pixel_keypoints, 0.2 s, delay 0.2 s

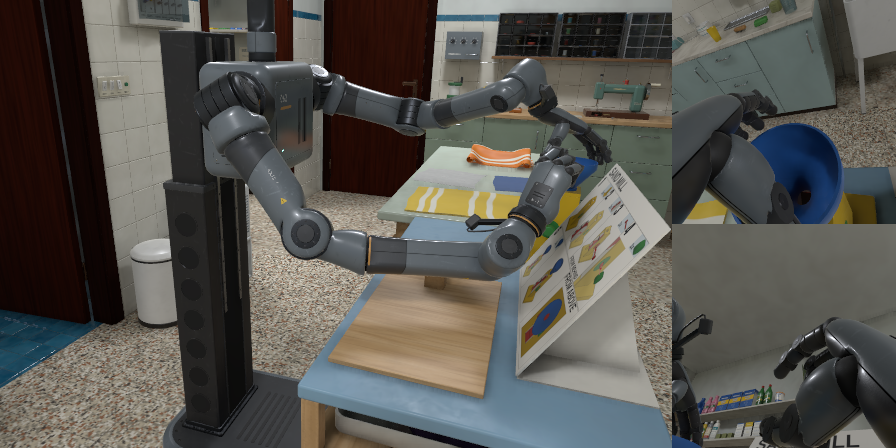R 424 -99 936, 71 -26 66, 13 -87 -48, 24, tips 17 18 123, 26 74 124, 6 43 75, -13 40 67. L 535 -135 1136, 4 99 11, -99 5 -12, 96, tips 17 31 113, 31 -126 110, 6 -123 114, -19 -121 112. Base. Camera 469, 2 -94 -33

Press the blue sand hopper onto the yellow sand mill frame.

R695439497721433496728405499t500500500i500500500m500500500r500500500 L735305494t500500500i499504503m500500500r500499500 B500500500
